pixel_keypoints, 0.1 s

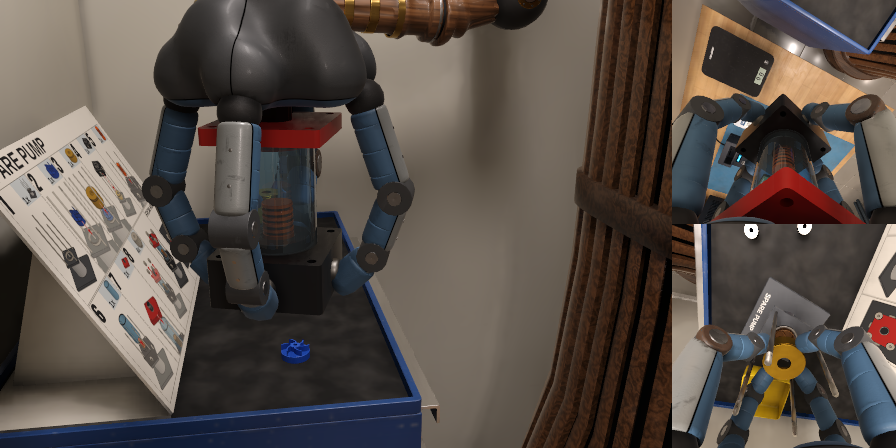R -110 -51 1010, 2 95 31, -90 -12 42, 43, tips 0 -31 179, 31 0 178, 0 31 178, -31 0 179. L -37 27 421, 2 95 31, 19 -31 93, 65, tips 0 41 179, 42 0 178, 0 -44 178, -43 0 178. Base. Camera 382, -2 -95 -31

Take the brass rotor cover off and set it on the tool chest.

R424285483442403487417400481t500512495i483500492m500483492r517500492 L434281499456530484428588518t500474488i465501483m500536483r535501483 B500500500
